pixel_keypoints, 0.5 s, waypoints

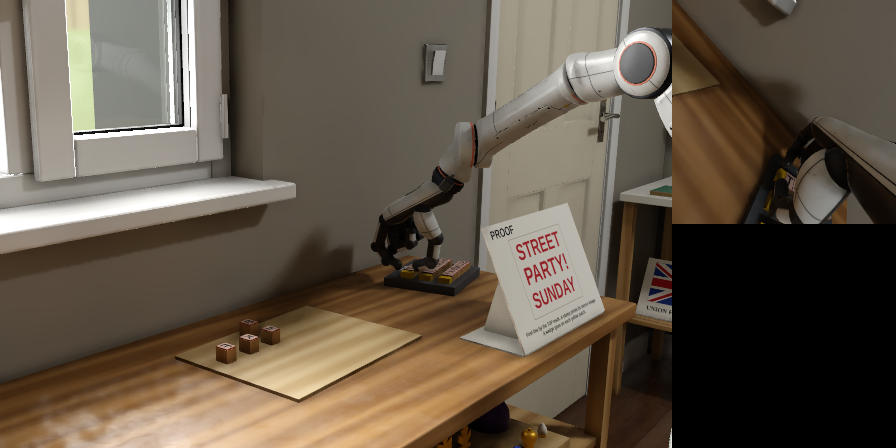R 147 94 1617, 5 97 25, -89 -7 45, 10, tips 24 45 155, 25 88 157, 9 64 90, -15 60 80, -31 59 73. Base. Camera 1218, 1 -98 -21

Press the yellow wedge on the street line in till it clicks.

R572479504576566501565564499t500503500i500497500m499498516r501497513l502497512 B500500500
